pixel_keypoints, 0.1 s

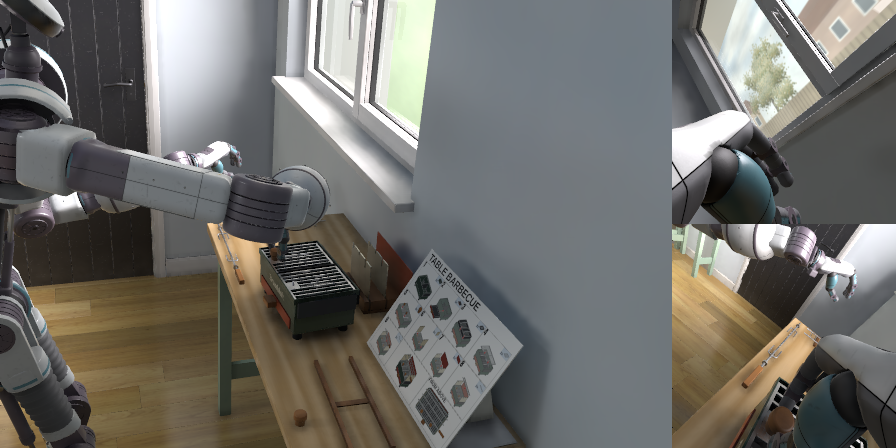R -162 72 1906, -8 90 43, -47 -41 78, 15, tips 20 34 153, 23 82 154, 9 56 87. L -352 -188 2364, 34 38 86, -41 88 -23, 24, tips 22 -36 153, 30 -80 155, 6 -81 155. Base. Camera 1053, 7 -90 -43

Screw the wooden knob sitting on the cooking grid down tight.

R442478500443543498437532502t494500500i507502500m500500500 L379391500t500500500i500499500 B500500500
